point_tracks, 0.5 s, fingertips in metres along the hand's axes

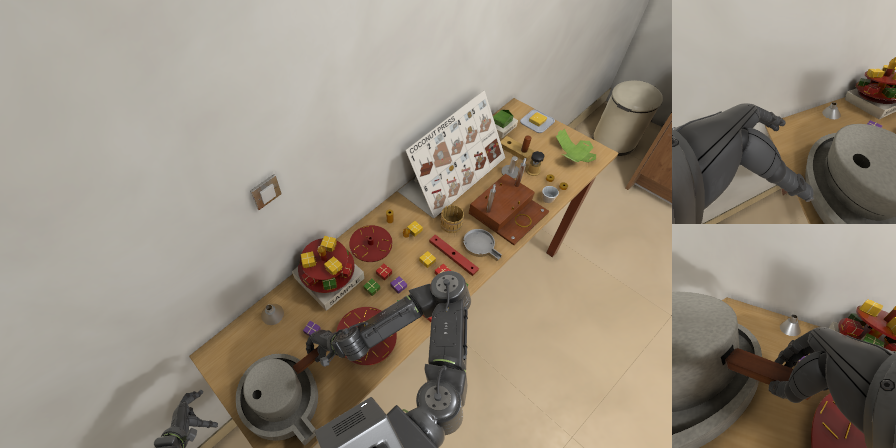R -66 391 1411, -27 74 62, -56 -64 52, 19, tips 12 22 104, 20 53 106, 5 54 105, -9 36 47, -18 35 43. L -349 497 1263, 57 13 81, 58 64 -51, 81, tips 13 10 103, 20 -88 105, 6 -89 105, -9 -34 55, -19 -33 49. Base. Camera 2257, -11 -57 -81
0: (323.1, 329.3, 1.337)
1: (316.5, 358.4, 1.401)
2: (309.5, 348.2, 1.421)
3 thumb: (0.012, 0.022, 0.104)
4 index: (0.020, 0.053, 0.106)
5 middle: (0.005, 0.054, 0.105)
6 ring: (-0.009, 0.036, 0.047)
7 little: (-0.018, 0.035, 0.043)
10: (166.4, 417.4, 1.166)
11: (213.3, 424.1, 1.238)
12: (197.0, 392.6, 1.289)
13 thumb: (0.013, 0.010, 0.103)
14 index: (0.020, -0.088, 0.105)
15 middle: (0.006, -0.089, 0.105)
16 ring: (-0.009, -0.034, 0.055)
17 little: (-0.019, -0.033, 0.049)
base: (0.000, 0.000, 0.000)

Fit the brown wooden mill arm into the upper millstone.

0: (319.4, 332.4, 1.333)
1: (311.2, 359.4, 1.401)
2: (307.1, 353.2, 1.413)
3 thumb: (0.014, 0.039, 0.099)
4 index: (0.018, 0.043, 0.103)
5 middle: (0.005, 0.048, 0.102)
6 ring: (-0.009, 0.037, 0.047)
10: (166.4, 417.3, 1.166)
11: (213.3, 424.1, 1.238)
12: (197.0, 392.6, 1.289)
14 index: (0.021, -0.090, 0.104)
17 little: (-0.018, -0.034, 0.049)
